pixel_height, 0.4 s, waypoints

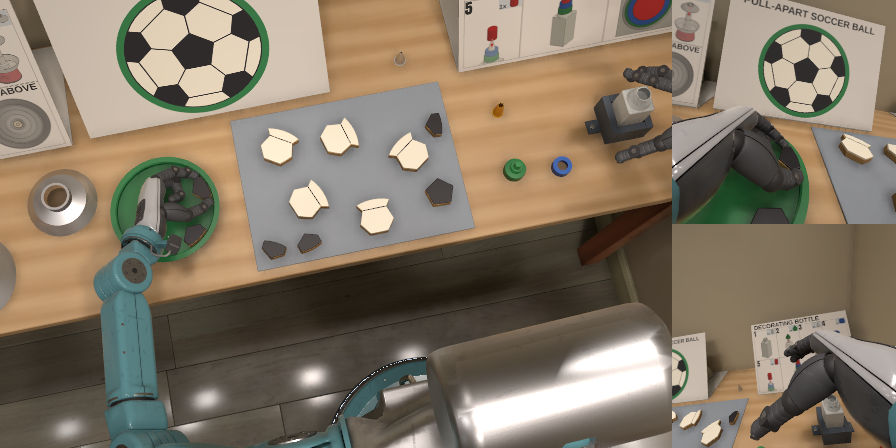R 407 1081 430, -78 59 20, 15 -13 98, 96, tips 15 -12 123, 21 106 124, 4 106 125. L -228 1326 397, 68 62 40, 50 1 -87, 23, tips 15 -20 124, 15 -72 125, 6 -44 67. Base. Camera 1352, 0 97 25, 100 0 0

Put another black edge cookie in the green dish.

L200188051499500500504t500502500i500497500m500500503 B500501500
